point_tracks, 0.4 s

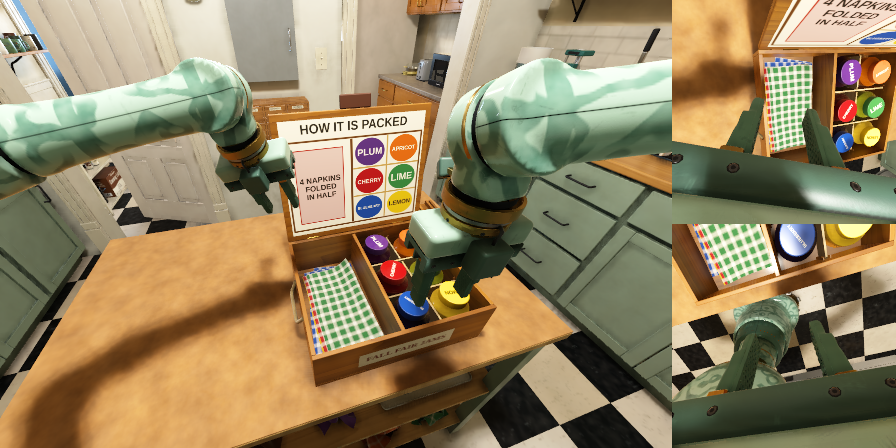R 136 86 331, -1 78 63, 98 -13 18, 53. L -104 -39 481, 22 56 80, 97 -19 -14, 42. Base. Head 0 38. Camera 550, 0 -79 -62
0: (471.7, 215.9, 0.255)
1: (414.0, 294.6, 0.324)
2: (464.7, 284.6, 0.337)
10: (248.6, 152.6, 0.385)
11: (295.6, 198.8, 0.477)
12: (264.7, 205.4, 0.485)
base: (0.000, 0.000, 0.000)
head: (0.001, 0.665)

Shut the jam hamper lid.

0: (512.0, 220.2, 0.252)
1: (442.5, 299.0, 0.321)
2: (498.9, 289.6, 0.333)
10: (208.4, 159.7, 0.374)
11: (274.0, 196.1, 0.462)
12: (246.8, 202.2, 0.485)
head: (0.004, 0.664)
